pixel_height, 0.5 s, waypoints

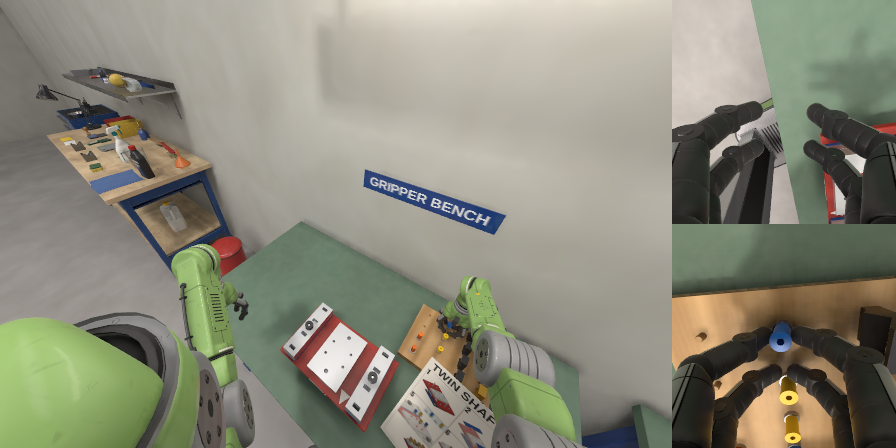R 427 850 398, 0 100 0, 74 0 -67, 14, tips 19 -16 147, 18 13 147, -18 10 147, -18 -10 147. L -321 653 337, 0 100 0, 76 0 65, 35, tips 18 26 146, 18 -25 146, -18 -26 147, -18 26 147. Base. Camera 894, 0 64 77, 100 0 0

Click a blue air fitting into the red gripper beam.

R448327047500500500486t500513495i500482492m500481491r500519491 L229317242500500500499i500500500m500500500r500501500 B500500500
